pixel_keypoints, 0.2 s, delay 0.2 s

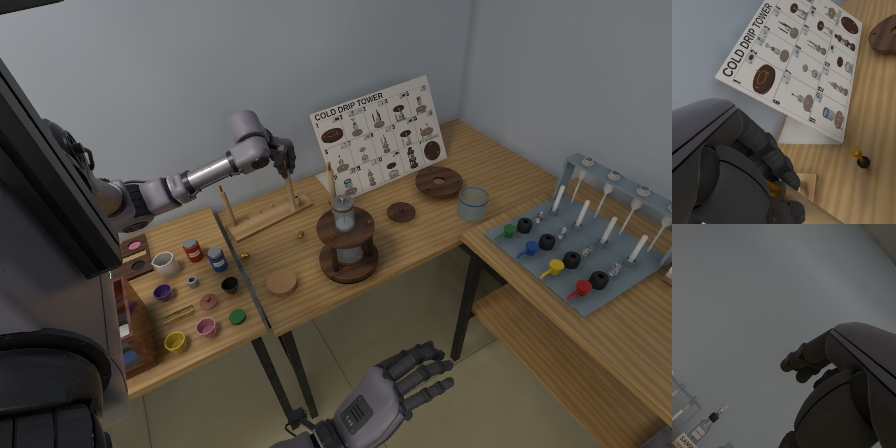R 122 237 588, 84 7 53, 26 -92 -30, 96, tips 15 -12 123, 26 105 124, 5 106 125, -16 106 122, -40 102 103. L -139 -147 1125, 10 72 69, -36 67 -65, 9, tips 15 -35 124, 21 -58 125, 5 -59 125, -12 -43 56, -28 -40 51. Base. Camera 925, -10 -72 -69

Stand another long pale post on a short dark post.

R514756500568782500594689500 L457367419463431427467424423t502481493i499509497m500509496r500501501l500501501 B500500500
